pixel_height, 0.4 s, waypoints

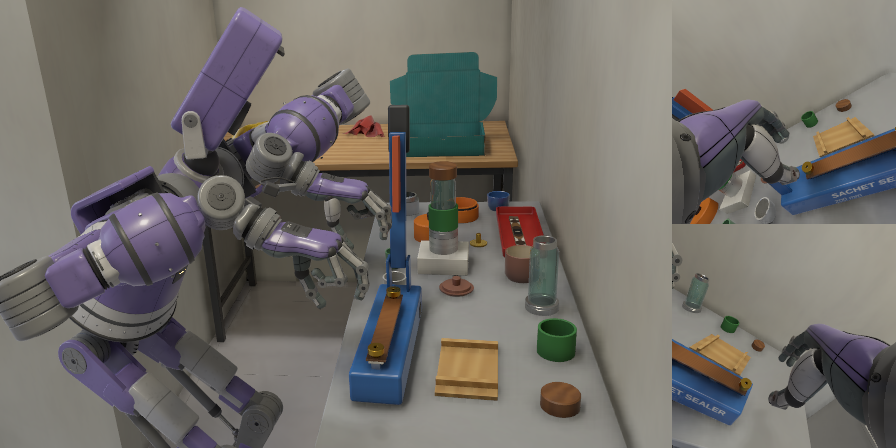R -25 480 934, 33 94 -7, 91 -34 -22, 50, tips 15 14 125, 24 79 126, 7 80 126, -10 40 66. L 22 480 1149, 33 94 -7, -94 34 7, 50, tips 15 -15 125, 24 -79 125, 7 -79 125, -10 -40 66. Base. Camera 682, -2 37 93, 100 6 0

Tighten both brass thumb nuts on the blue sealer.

done
